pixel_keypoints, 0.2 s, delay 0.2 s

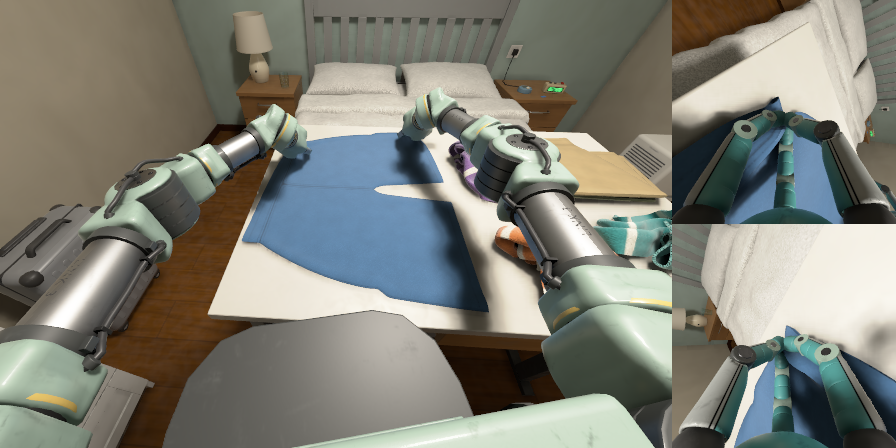R 245 -309 831, 5 -15 99, -4 99 15, 0, tips 0 -6 148, 6 3 146, -11 3 148. L -116 -241 770, 5 -15 99, 4 -99 -15, 0, tips 0 7 147, 6 -1 147, -11 -3 147. Base. Head -8 48. Camera 1260, 0 -67 -74

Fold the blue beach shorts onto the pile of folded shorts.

R584333467574336469573364476t500531477i469483471m537482468 L453364481462361481462392488t500469478i466517467m537518468 B500500500 E500500
